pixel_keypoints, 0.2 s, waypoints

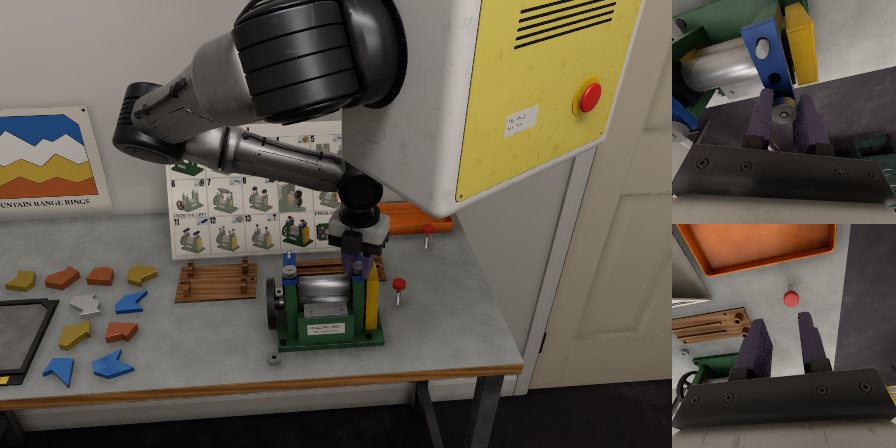R 202 -118 1287, 1 82 57, 100 -6 6, 30. L 40 73 1032, 1 82 57, 94 19 -29, 23. Base. Camera 830, -1 -82 -57

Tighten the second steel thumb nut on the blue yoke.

R593346499578421500600419500 L522476499526563501517555500 B500501500
